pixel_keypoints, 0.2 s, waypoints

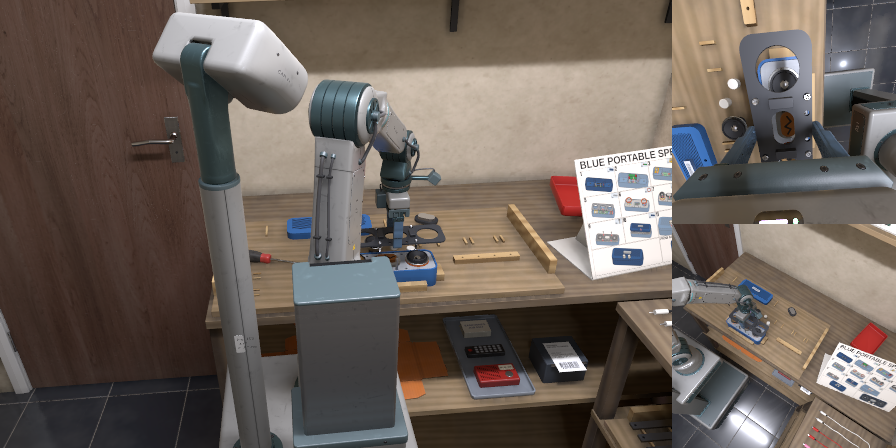R 139 22 1327, 2 87 49, 7 49 -87, 78. Base. Camera 820, -2 -87 -49

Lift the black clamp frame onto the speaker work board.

R578437507572491503579518510 B500500500
